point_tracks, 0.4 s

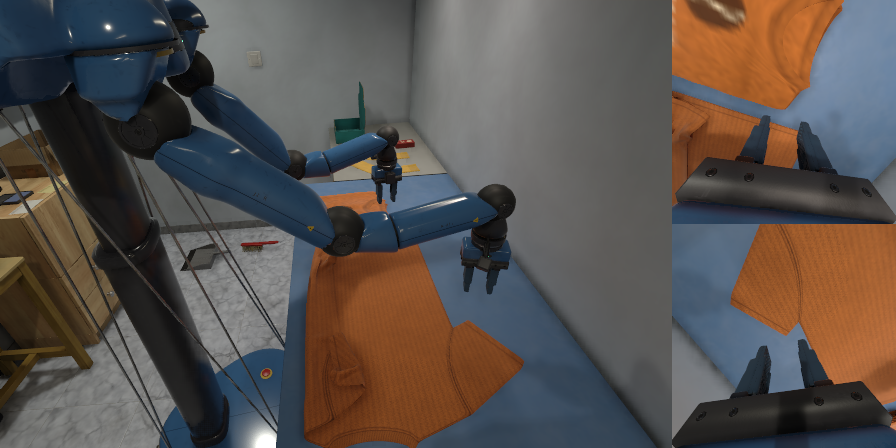R 334 145 826, 6 84 54, -97 -7 22, 40. L 179 -91 1249, 6 84 54, 98 -16 14, 39. Base. Camera 1528, -6 -84 -54
0: (485.4, 243.2, 0.761)
1: (490.4, 285.9, 0.819)
2: (463.6, 283.2, 0.832)
10: (385.7, 166.1, 1.184)
11: (393.0, 196.2, 1.253)
12: (377.2, 198.6, 1.245)
base: (0.000, 0.000, 0.000)

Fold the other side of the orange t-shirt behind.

0: (485.4, 243.5, 0.761)
1: (490.4, 286.2, 0.819)
2: (463.6, 283.5, 0.832)
10: (385.7, 166.1, 1.184)
11: (393.0, 196.1, 1.253)
12: (377.1, 198.6, 1.244)
base: (0.036, -0.004, 0.034)
